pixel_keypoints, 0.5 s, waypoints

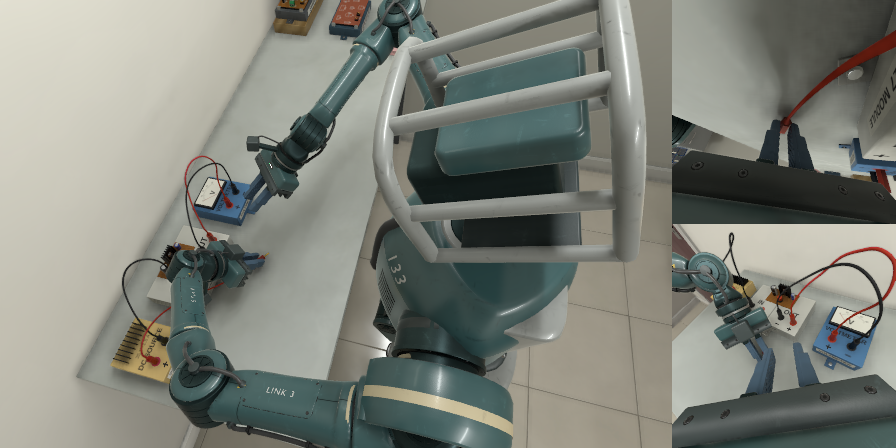R -189 -53 905, -64 63 45, -43 -77 47, 26. L -196 89 985, 52 -1 85, -67 -62 40, 12. Base. Camera 909, -5 -51 -86

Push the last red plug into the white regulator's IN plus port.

R447409500 L375564404401541422406552435 B500500500
